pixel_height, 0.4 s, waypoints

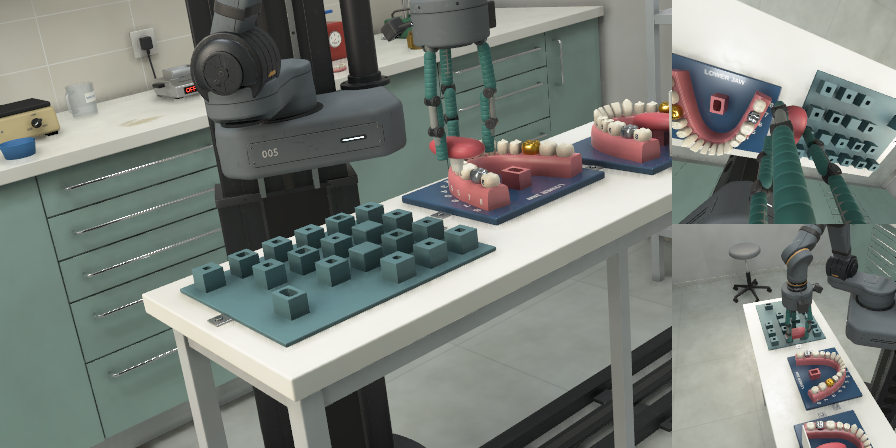R 129 305 1157, -1 100 -1, 13 -1 -99, 58. Base. Camera 390, -5 32 94, 99 14 0

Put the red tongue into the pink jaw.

R517124075500500500497 B500500500
